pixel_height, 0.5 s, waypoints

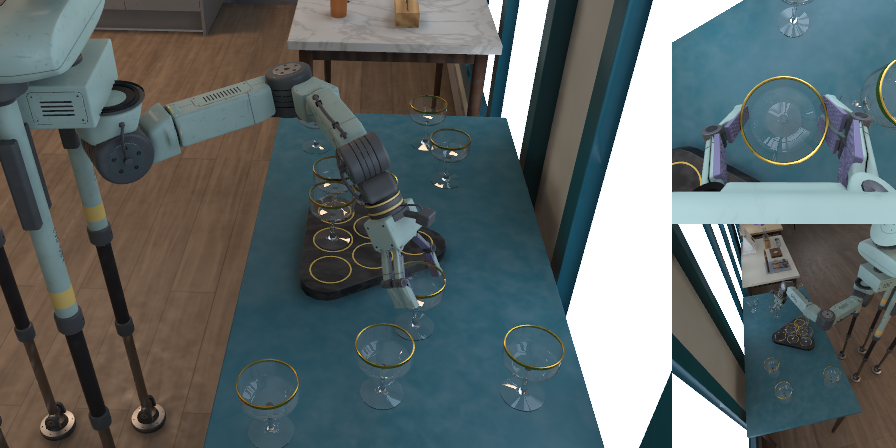R 150 821 923, 41 86 -30, -59 0 -81, 90. Base. Camera 933, 0 60 80, 100 -1 0

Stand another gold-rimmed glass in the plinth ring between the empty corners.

R399231160500511500497 B500500500
